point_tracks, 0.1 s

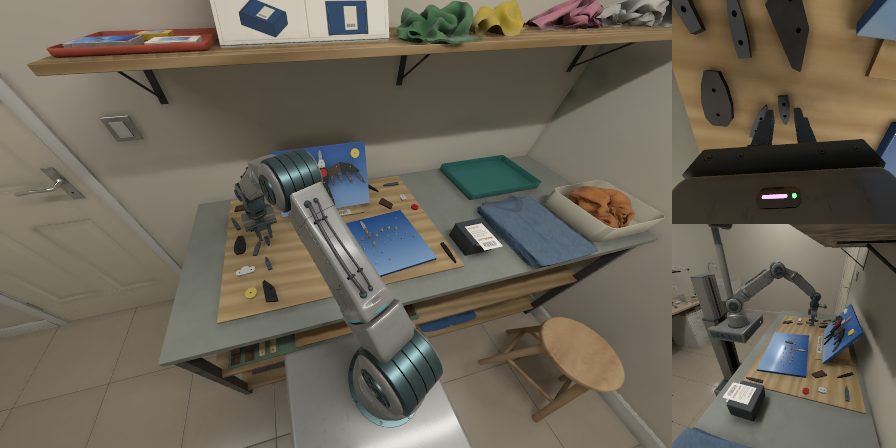R -274 47 872, 0 68 73, 91 -31 29, 28. Base. Head -14 47. Camera 1543, 0 -68 -73
0: (256.6, 213.0, 0.785)
1: (258.3, 237.1, 0.865)
2: (270.6, 233.1, 0.879)
base: (0.000, 0.000, 0.000)
head: (-0.253, 0.821)

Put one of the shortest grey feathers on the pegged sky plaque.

0: (257.4, 214.2, 0.790)
1: (259.0, 238.0, 0.871)
2: (271.2, 234.0, 0.884)
head: (-0.252, 0.822)
